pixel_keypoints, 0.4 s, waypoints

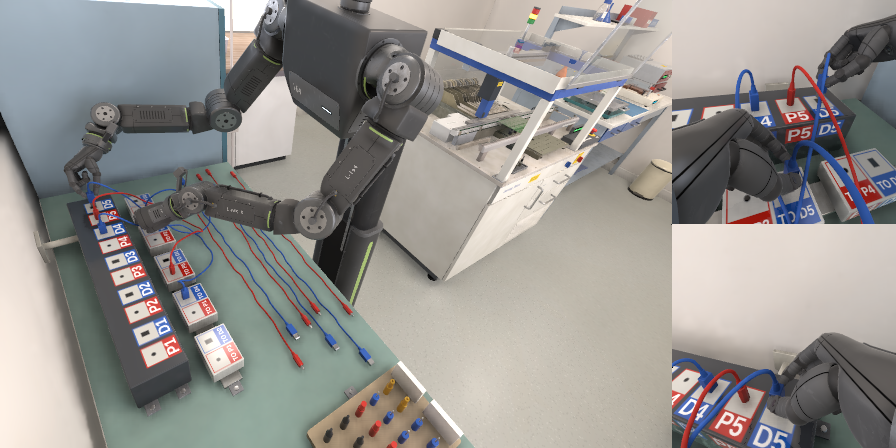R -614 -79 876, 29 95 11, -78 30 -55, 3, tips 12 29 104, 13 52 105, 6 37 54, -9 35 49, -18 34 45. L -492 -17 915, -53 14 84, 77 -34 54, 4, tips 12 -27 105, 13 -51 105, 5 -38 54, -8 -36 48, -18 -35 43. Base. Camera 743, 18 -75 -64

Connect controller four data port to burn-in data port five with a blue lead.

R236383501258451498250453503t501506498i501494498m500500500r500500500l500500500 L316477500315487497308490502t501493498i501507498m500500500r500501500l500500500
